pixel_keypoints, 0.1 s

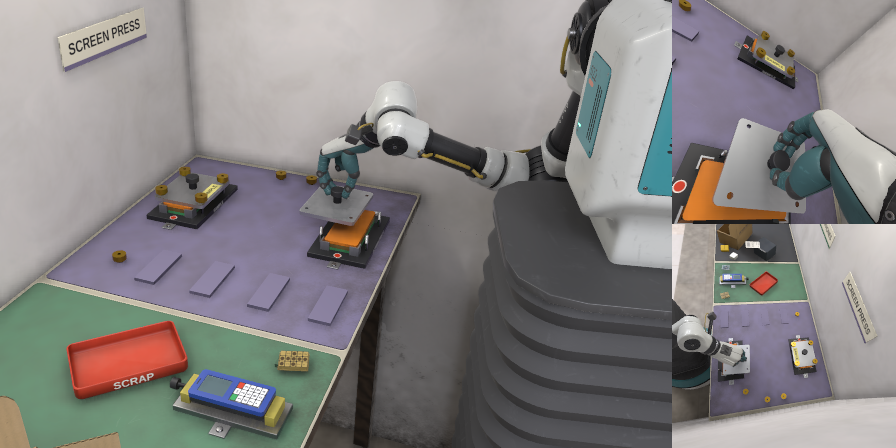R 4 -68 1296, -4 86 51, -81 -33 49, 19, tips 15 29 124, 25 63 125, 6 63 124, -10 42 56, -22 41 51. Base. Camera 687, 4 -86 -50

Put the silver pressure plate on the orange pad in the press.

R516372488517459490507454484t503527489i497487495m500488495r500500500l500500500 B500500500
